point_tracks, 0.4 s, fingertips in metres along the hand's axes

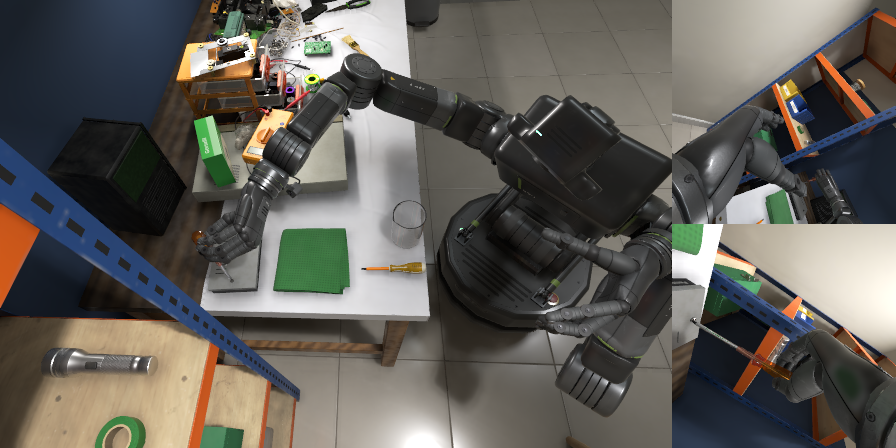R -229 39 674, -91 40 6, 34 84 -41, 15, tips 15 30 124, 21 60 125, 5 60 124, -13 59 121, -28 57 110. L 286 68 497, -98 -18 13, 21 -89 41, 96, tips 15 12 123, 21 -106 124, 4 -106 125, -13 -107 122, -28 -104 102. Camera 1530, -7 -51 -86
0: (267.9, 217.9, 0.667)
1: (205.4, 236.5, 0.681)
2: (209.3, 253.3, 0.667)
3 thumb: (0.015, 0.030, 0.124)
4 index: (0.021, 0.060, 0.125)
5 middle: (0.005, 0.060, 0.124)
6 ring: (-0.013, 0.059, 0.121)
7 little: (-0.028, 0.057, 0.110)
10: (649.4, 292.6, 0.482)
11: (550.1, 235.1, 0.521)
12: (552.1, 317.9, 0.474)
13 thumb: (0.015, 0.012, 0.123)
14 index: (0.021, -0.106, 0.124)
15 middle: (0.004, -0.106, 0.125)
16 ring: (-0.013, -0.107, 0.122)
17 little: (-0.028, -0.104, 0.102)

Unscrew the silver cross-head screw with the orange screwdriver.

0: (258.3, 201.2, 0.692)
1: (204.4, 240.5, 0.684)
2: (210.3, 248.3, 0.677)
3 thumb: (0.019, 0.073, 0.102)
4 index: (0.020, 0.030, 0.109)
5 middle: (0.005, 0.051, 0.120)
6 ring: (-0.011, 0.054, 0.119)
10: (648.8, 292.6, 0.482)
11: (549.5, 235.1, 0.521)
12: (551.4, 317.8, 0.473)
